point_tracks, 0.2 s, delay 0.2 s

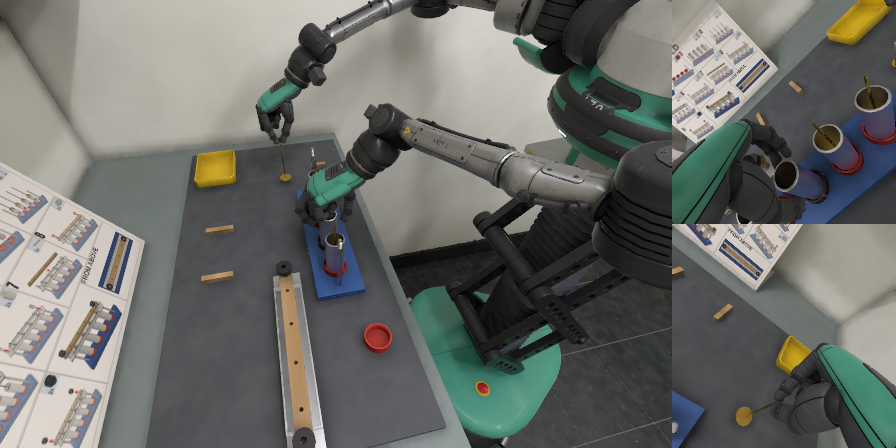R -137 -204 786, 0 71 71, -98 15 -15, 0, tips 15 38 124, 17 53 126, 7 43 72, -10 40 64, -22 39 58. L -16 -15 643, 0 70 71, 100 -4 5, 47, tips 15 -16 125, 24 -78 126, 6 -78 125, -10 -40 66, -21 -39 60. Base. Camera 551, 0 -70 -71
0: (270.8, 87.0, 0.701)
1: (281.9, 136.8, 0.788)
2: (273.5, 137.8, 0.785)
3: (0.015, 0.038, 0.124)
4: (0.017, 0.053, 0.126)
5: (0.007, 0.043, 0.072)
6: (-0.010, 0.040, 0.064)
7: (-0.022, 0.039, 0.058)
10: (326.0, 164.4, 0.557)
11: (344.1, 214.8, 0.644)
12: (309.7, 216.1, 0.641)
13: (0.015, -0.016, 0.125)
14: (0.024, -0.078, 0.126)
15: (0.006, -0.078, 0.125)
16: (-0.010, -0.040, 0.066)
17: (-0.021, -0.039, 0.060)
base: (0.000, 0.000, 0.000)

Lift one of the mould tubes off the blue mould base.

0: (270.7, 86.9, 0.701)
1: (281.8, 136.7, 0.787)
2: (273.4, 137.6, 0.784)
3: (0.015, 0.040, 0.124)
4: (0.017, 0.051, 0.125)
7: (-0.021, 0.039, 0.058)
10: (326.1, 164.3, 0.557)
11: (338.4, 215.0, 0.643)
12: (315.6, 215.8, 0.641)
13: (0.015, -0.028, 0.125)
14: (0.024, -0.065, 0.126)
15: (0.006, -0.066, 0.125)
